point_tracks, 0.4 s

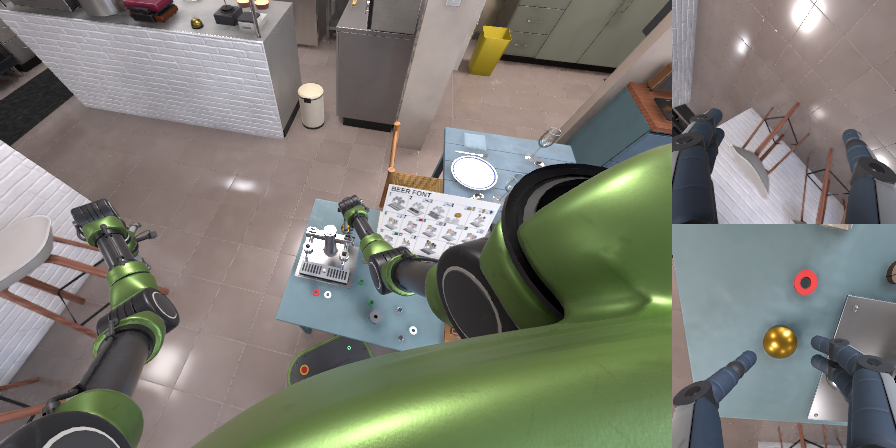R 52 -2 1130, -1 52 85, 2 85 -52, 59, tips 0 -39 145, 12 37 147, -12 37 147. L -666 77 848, -33 14 93, 32 95 -3, 126, tips 0 75 145, 12 -74 147, -12 -74 147. Base. Head -23 60. Camera 1819, 0 -50 -87
0: (347.8, 207.2, 1.028)
1: (346.1, 215.2, 1.151)
2: (346.9, 230.0, 1.109)
3: (0.000, -0.039, 0.145)
4: (0.012, 0.037, 0.147)
5: (-0.012, 0.037, 0.147)
10: (123.2, 243.5, 0.736)
11: (146.0, 266.0, 0.846)
12: (133.2, 225.3, 0.850)
13: (0.000, 0.075, 0.145)
14: (0.012, -0.074, 0.147)
15: (-0.012, -0.074, 0.147)
base: (0.000, 0.000, 0.000)
head: (-0.409, 1.047)

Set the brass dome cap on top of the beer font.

0: (347.7, 207.6, 1.030)
1: (345.9, 215.4, 1.153)
2: (346.8, 230.4, 1.112)
3: (0.000, -0.040, 0.145)
4: (0.012, 0.038, 0.147)
5: (-0.012, 0.037, 0.146)
10: (123.1, 243.7, 0.736)
11: (145.9, 266.1, 0.846)
12: (133.1, 225.4, 0.850)
